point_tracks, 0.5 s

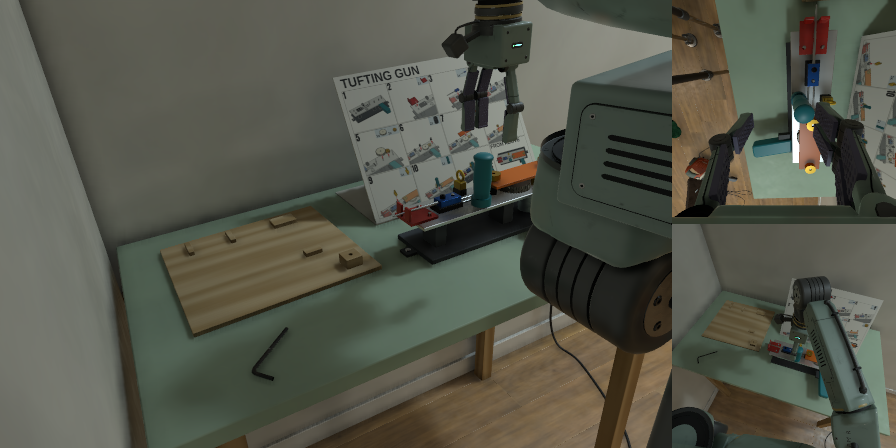R 238 -152 757, 9 88 46, -39 -40 83, 69. Base. Camera 457, -9 -88 -46
0: (495.5, 41.6, 0.701)
1: (510.7, 131.1, 0.720)
2: (472.4, 117.7, 0.794)
base: (0.000, 0.000, 0.000)

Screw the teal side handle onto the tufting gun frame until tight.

done
